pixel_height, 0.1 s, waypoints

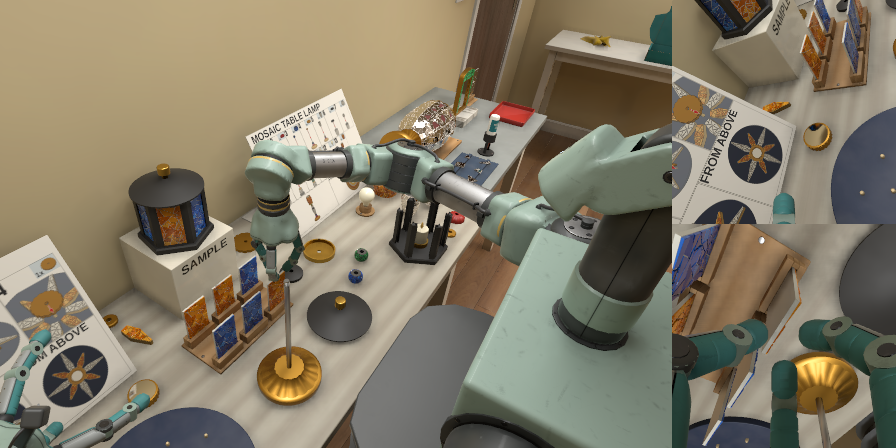R -93 633 678, 0 100 -1, 82 0 -57, 23, tips 0 -20 146, 17 10 147, -17 10 146. L -304 529 325, 13 30 94, 99 2 -14, 142, tips 0 82 147, 71 -41 147, -71 -41 147. Base. Camera 767, 3 60 80, 100 -4 0

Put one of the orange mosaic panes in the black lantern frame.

R276269130500500500501t500500500i500500500m500500500 L076392237500500500500 B500500499
